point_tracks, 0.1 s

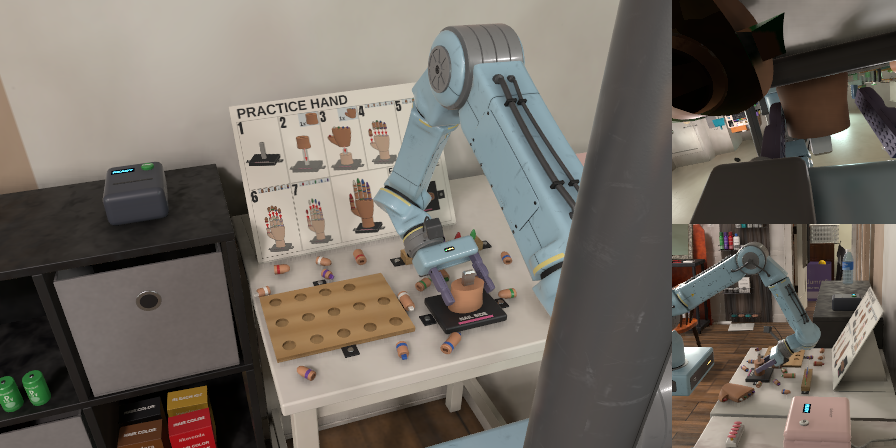R 185 116 900, 36 83 -43, 92 -24 30, 65. Base. Camera 608, -3 -86 -51
0: (418.5, 233.0, 0.951)
1: (426.8, 302.7, 0.887)
2: (472.2, 287.9, 0.912)
base: (0.000, 0.000, 0.000)

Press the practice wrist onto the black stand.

0: (418.1, 232.7, 0.950)
1: (426.4, 302.6, 0.886)
2: (471.8, 287.7, 0.912)
